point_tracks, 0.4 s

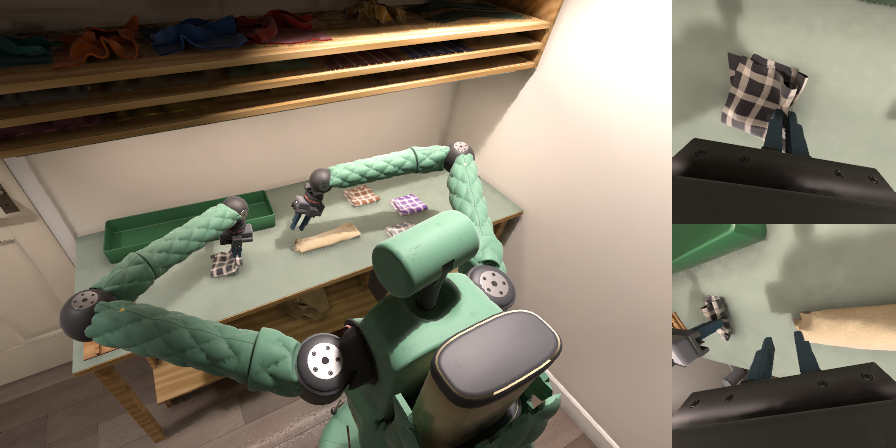R -145 10 1375, -45 78 44, 78 10 62, 29. L -363 108 1336, -14 75 65, 94 -10 32, 6. Base. Camera 1045, 4 -74 -68
0: (310.1, 200.0, 1.322)
1: (291.0, 225.0, 1.359)
2: (302.0, 226.3, 1.390)
10: (234.7, 228.2, 1.259)
11: (239.5, 252.1, 1.341)
12: (232.2, 253.0, 1.332)
base: (0.000, 0.000, 0.000)

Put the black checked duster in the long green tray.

0: (310.1, 200.0, 1.322)
1: (291.0, 225.0, 1.360)
2: (301.9, 226.3, 1.390)
10: (225.8, 219.3, 1.225)
11: (232.3, 244.2, 1.307)
12: (224.3, 245.3, 1.299)
